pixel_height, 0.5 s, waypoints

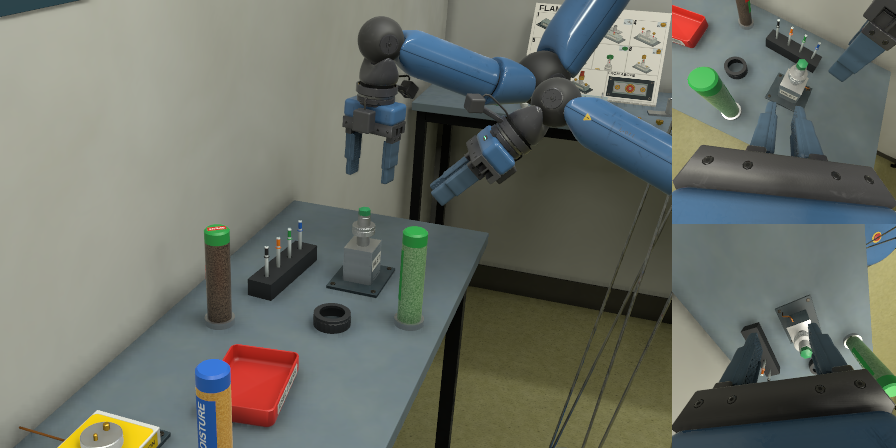R 72 473 1303, -3 100 -1, 84 2 -54, 60. L 183 469 1205, -72 69 5, 6 -1 100, 22. Camera 651, 1 40 91, 100 -3 0

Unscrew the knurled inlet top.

R364181179500570495496 L446192172499504507500
